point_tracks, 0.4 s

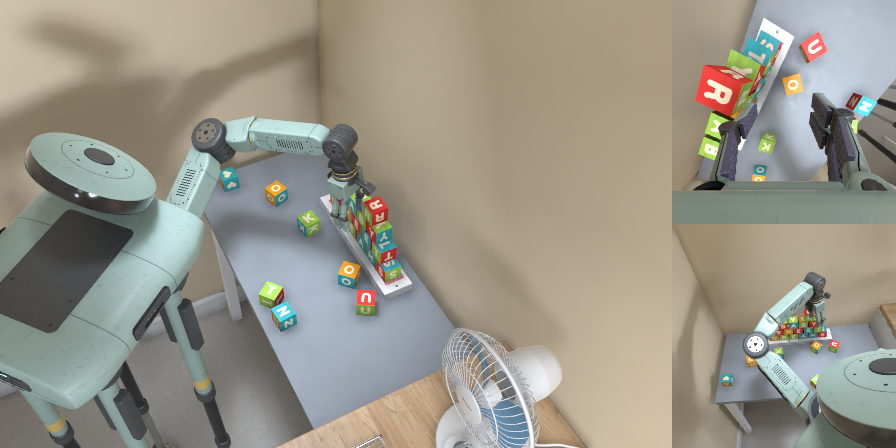R 40 -23 1833, 12 70 71, -59 62 -51, 68. Camera 1620, -1 -66 -75
0: (345.0, 180.6, 1.748)
1: (359.6, 204.0, 1.856)
2: (340.3, 224.6, 1.811)

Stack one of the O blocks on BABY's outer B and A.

0: (339.0, 209.1, 1.806)
1: (353.2, 228.7, 1.916)
2: (342.4, 252.2, 1.863)
